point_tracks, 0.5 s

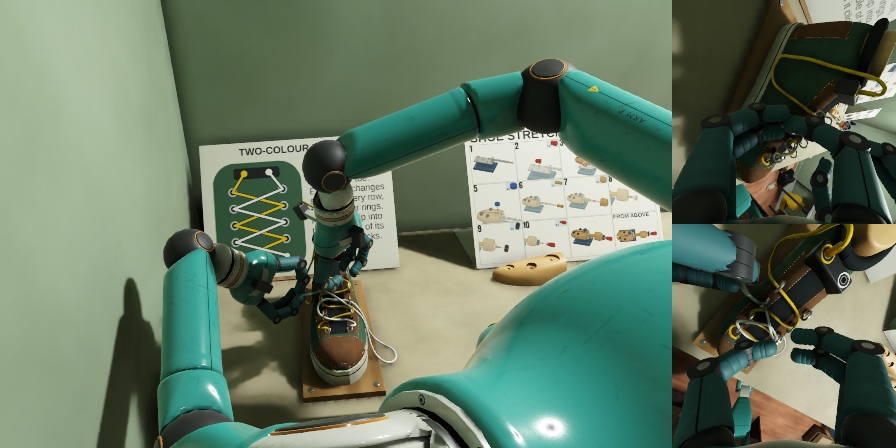R 13 89 893, 10 71 69, 59 -61 54, 13, tips 0 -16 130, 12 14 130, -12 14 130. L -60 122 930, 63 34 69, 48 -88 -1, 0, tips 0 8 129, 12 -3 130, -12 -6 130. Base. Camera 613, -5 -90 -44
0: (335.9, 225.4, 0.810)
1: (337.1, 283.5, 0.885)
2: (348.5, 270.4, 0.902)
3: (0.000, -0.016, 0.130)
4: (0.012, 0.014, 0.130)
5: (-0.012, 0.014, 0.130)
10: (248.5, 274.9, 0.847)
11: (303.1, 288.8, 0.930)
12: (297.5, 299.0, 0.930)
13: (0.000, 0.008, 0.129)
14: (0.012, -0.003, 0.130)
15: (-0.012, -0.006, 0.130)
base: (0.000, 0.000, 0.000)

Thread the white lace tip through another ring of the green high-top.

0: (361.8, 212.4, 0.812)
1: (362.1, 274.5, 0.880)
2: (363.3, 259.9, 0.904)
4: (0.012, 0.014, 0.131)
10: (238.9, 268.8, 0.839)
11: (279.5, 304.5, 0.922)
12: (272.0, 313.6, 0.916)
13: (0.000, 0.007, 0.129)
15: (-0.012, -0.002, 0.128)
